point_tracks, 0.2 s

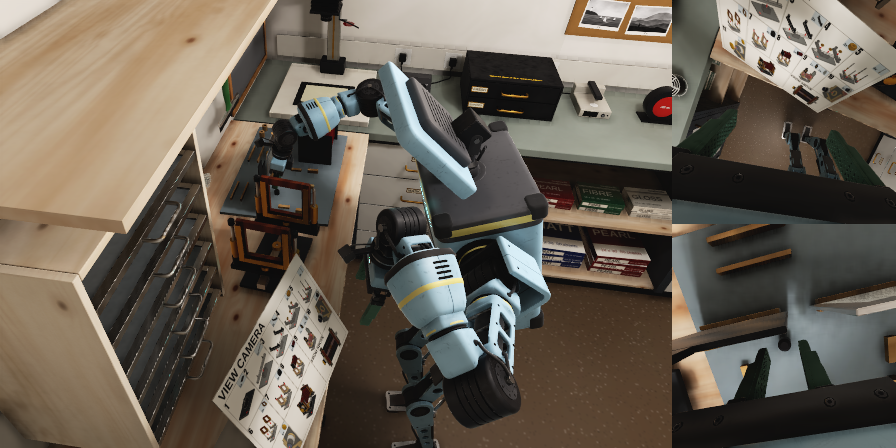R -211 -151 1786, -21 70 68, 14 -67 73, 36. L 58 151 1051, -29 71 64, -4 -68 73, 110. Base. Camera 1175, 3 -73 -68
0: (280.0, 153.7, 1.704)
1: (273.9, 185.5, 1.766)
2: (277.3, 175.9, 1.807)
10: (383.0, 257.2, 0.974)
11: (360.4, 272.0, 1.099)
12: (365.3, 320.9, 1.003)
base: (0.000, 0.000, 0.000)

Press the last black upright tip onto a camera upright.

0: (280.2, 160.3, 1.723)
1: (274.1, 191.5, 1.784)
2: (277.6, 181.9, 1.825)
10: (382.9, 257.2, 0.974)
11: (360.3, 272.0, 1.099)
12: (365.2, 320.9, 1.004)
